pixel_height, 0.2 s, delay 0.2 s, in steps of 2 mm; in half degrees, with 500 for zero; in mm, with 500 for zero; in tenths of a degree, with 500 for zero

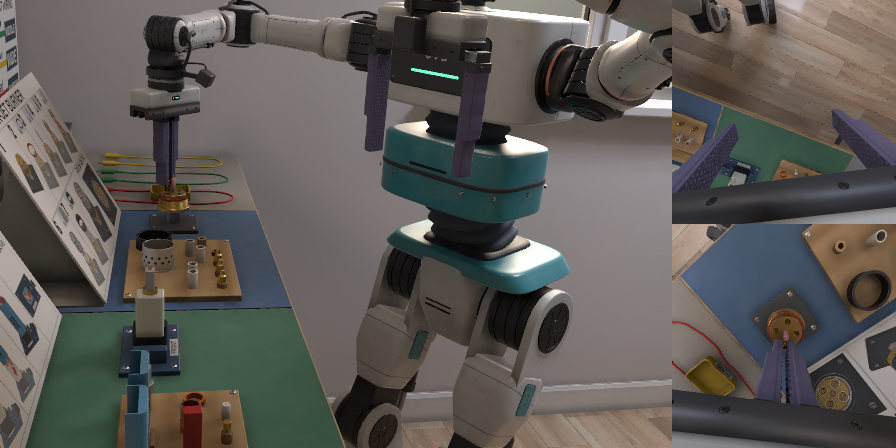R -287 383 1342, 0 100 0, -54 0 -84, 6. L 111 198 882, 0 100 0, 68 0 -73, 128. Base. Camera 1323, 2 32 95, 100 -8 0

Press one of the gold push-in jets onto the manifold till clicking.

R165176471500500500515 L415152562
